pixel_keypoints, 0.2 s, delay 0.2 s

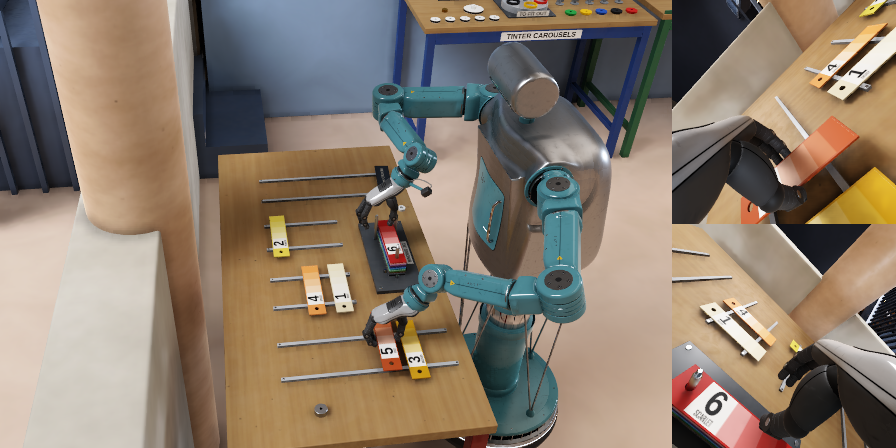R 117 -3 2004, -3 79 62, -99 8 -14, 51, tips 15 14 124, 21 80 125, 4 80 126. L 119 277 1760, -3 80 61, 99 -7 13, 40, tips 15 -18 124, 21 -72 125, 4 -74 125. Base. Camera 1333, 2 -79 -61

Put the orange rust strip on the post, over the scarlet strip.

R509435508521486508493489507t500500500i500500500m500500500 L553559519559613517542616519t501484497i499511498m500505499
